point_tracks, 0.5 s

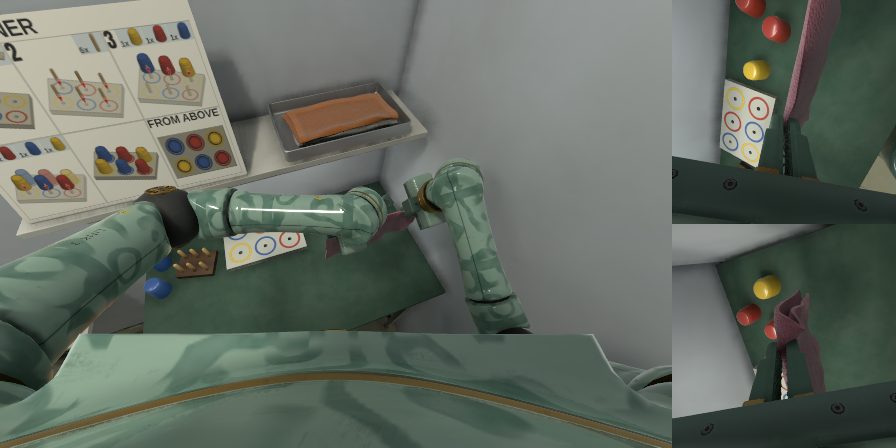R 182 -33 623, -13 16 98, 32 94 -11, 7. L 8 19 588, -13 15 98, 30 95 -11, 4. Base. Head 0 58. Camera 802, 0 -53 -85
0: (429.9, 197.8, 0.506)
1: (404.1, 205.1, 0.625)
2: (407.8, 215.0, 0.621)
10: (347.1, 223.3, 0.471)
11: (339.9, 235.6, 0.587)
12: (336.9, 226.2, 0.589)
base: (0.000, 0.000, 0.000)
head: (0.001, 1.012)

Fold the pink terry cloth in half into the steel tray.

0: (430.1, 197.5, 0.505)
1: (404.2, 205.0, 0.624)
2: (407.7, 214.4, 0.621)
10: (347.1, 223.2, 0.470)
11: (339.6, 234.6, 0.587)
12: (337.2, 226.7, 0.589)
base: (0.000, 0.001, 0.000)
